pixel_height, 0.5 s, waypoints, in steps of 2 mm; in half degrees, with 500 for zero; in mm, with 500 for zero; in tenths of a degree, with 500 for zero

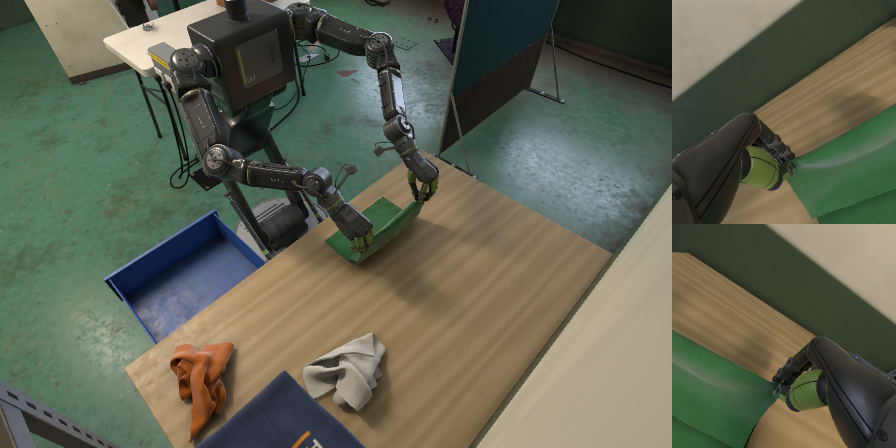R 43 915 718, 23 97 -8, 67 -22 -71, 0, tips 15 37 125, 22 51 126, 5 49 125, -13 47 121, -28 49 109. L 217 915 883, 6 97 -24, -67 22 71, 1, tips 16 -34 125, 21 -50 126, 3 -50 126, -12 -47 121, -28 -49 109. Base. Camera 1849, -3 76 65, 100 5 0

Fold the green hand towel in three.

R368243469498501497500t504535482i496480490m500490495r500500500l500500500 L423199469498500498499t504464483i497521490m502512494r500500500 B500500500
